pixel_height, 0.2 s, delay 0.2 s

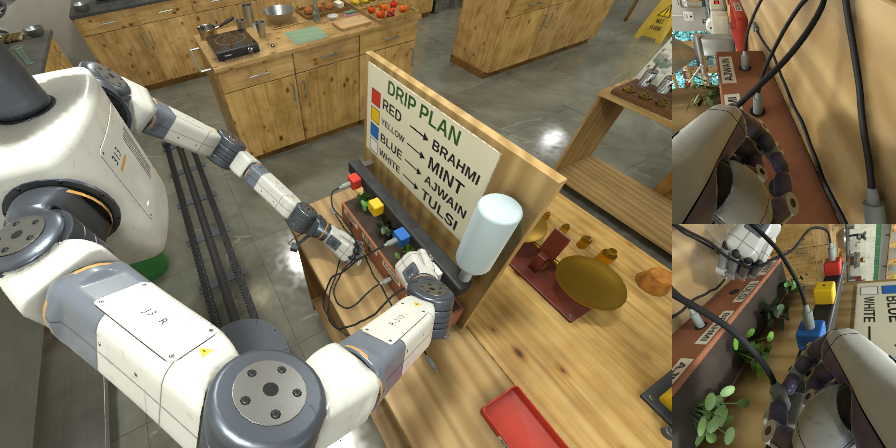R 168 642 363, 55 77 32, -50 -1 87, 2, tips 22 35 106, 18 59 108, 7 45 63, -10 43 55, -22 42 51. L 29 836 568, 65 68 33, -46 1 89, 0, tips 17 -41 105, 19 -54 106, 7 -44 66, -10 -41 60, -21 -41 53. Base. Camera 885, -4 77 64, 100 5 0

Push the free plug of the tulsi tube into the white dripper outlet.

R425276241500500500498t501527480i507473479m500500500r500501500l501499501 L351249045502469499512t500512502i498488501m500500508r500501505l500501505 B500500500
